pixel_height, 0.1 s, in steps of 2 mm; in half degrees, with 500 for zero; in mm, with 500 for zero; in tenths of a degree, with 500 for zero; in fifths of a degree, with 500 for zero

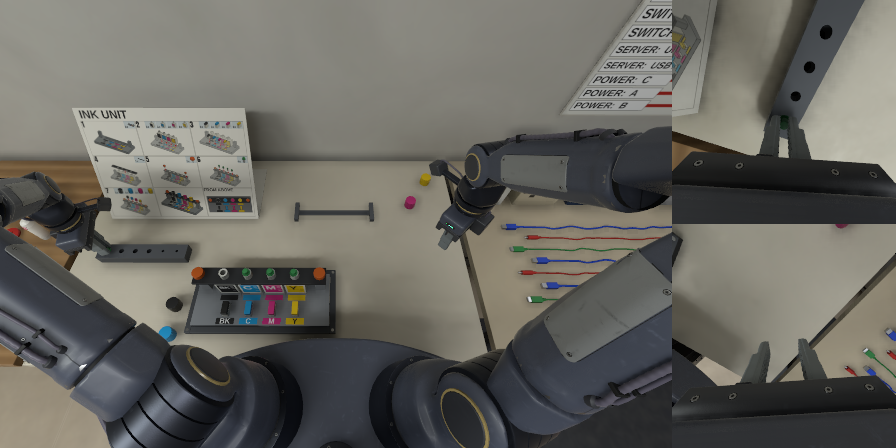R 246 573 333, 0 100 0, 73 0 69, 35. L -595 701 376, 0 100 0, 31 0 -95, 9. Base. Head 0 57. Camera 1546, 0 84 54, 100 0 0

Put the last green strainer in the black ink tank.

R450236486 L098243435500500500491 B500500500
